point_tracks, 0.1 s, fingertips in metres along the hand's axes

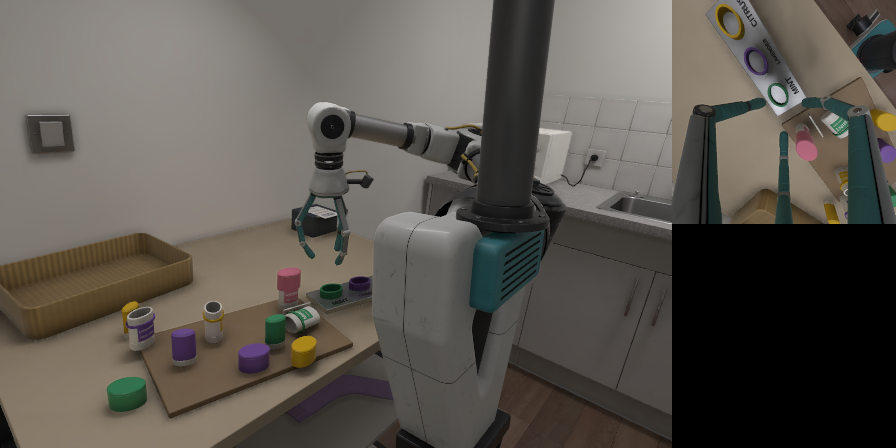R -16 67 950, 0 92 38, -48 33 -81, 63, tips 0 -38 200, 33 19 199, -33 19 200. Camera 497, 6 -95 -32
0: (328.0, 202.7, 0.905)
1: (336.8, 245.6, 0.984)
2: (318.8, 259.8, 0.917)
3 thumb: (0.000, -0.038, 0.200)
4 index: (0.033, 0.019, 0.199)
5 middle: (-0.033, 0.019, 0.200)

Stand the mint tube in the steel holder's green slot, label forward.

0: (309.7, 206.6, 0.833)
1: (327.0, 247.8, 0.920)
2: (304.1, 267.4, 0.859)
3 thumb: (0.000, -0.039, 0.200)
4 index: (0.034, 0.019, 0.199)
5 middle: (-0.034, 0.019, 0.200)
